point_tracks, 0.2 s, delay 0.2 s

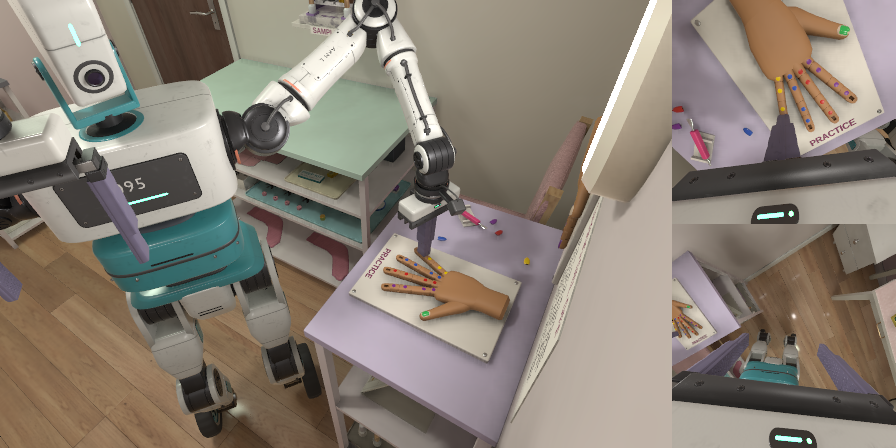R -291 49 447, 8 72 69, -94 28 -18, 128. L 205 59 928, 8 72 69, -84 42 -34, 0. Base. Camera 739, -9 -72 -69
0: (5.5, 181.9, 0.365)
1: (143.2, 247.2, 0.461)
2: (3.4, 287.1, 0.434)
10: (427.2, 209.8, 0.845)
11: (419.8, 250.1, 0.924)
12: (426.4, 246.3, 0.931)
base: (0.000, 0.000, 0.000)

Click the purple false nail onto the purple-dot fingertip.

0: (3.8, 181.0, 0.364)
1: (142.0, 246.5, 0.460)
2: (2.0, 286.5, 0.434)
10: (443.4, 194.2, 0.843)
11: (429.3, 236.4, 0.923)
12: (446.2, 231.6, 0.929)
